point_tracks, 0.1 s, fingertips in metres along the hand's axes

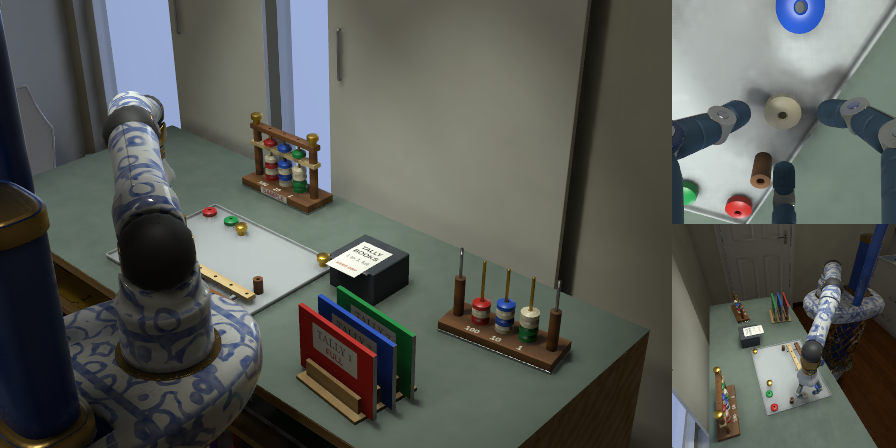R -386 -8 2031, 1 87 48, -69 -35 64, 55, tips 0 -35 146, 31 17 147, -31 18 146. Base. Camera 1029, -1 -87 -49
0: (151.8, 169.6, 1.972)
1: (167.3, 225.3, 2.007)
2: (147.8, 213.5, 2.054)
3 thumb: (0.000, -0.035, 0.146)
4 index: (0.031, 0.017, 0.147)
5 middle: (-0.031, 0.018, 0.146)
base: (0.000, 0.000, 0.000)

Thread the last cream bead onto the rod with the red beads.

0: (152.9, 173.6, 1.977)
1: (168.0, 228.9, 2.012)
2: (149.2, 217.5, 2.058)
3 thumb: (0.000, -0.033, 0.146)
4 index: (0.028, 0.016, 0.147)
5 middle: (-0.029, 0.017, 0.146)
